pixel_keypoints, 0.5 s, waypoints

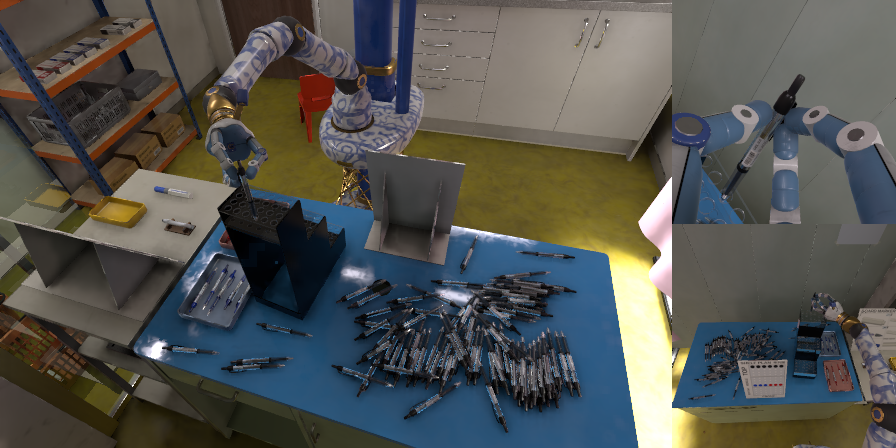R -168 -84 672, 32 68 -66, -95 27 -17, 7, tips 0 -18 147, 7 5 147, -6 5 147. Base. Camera 858, -7 -68 -73

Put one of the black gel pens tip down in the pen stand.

R396388527411443531401448532t500506498i493494496m505495496
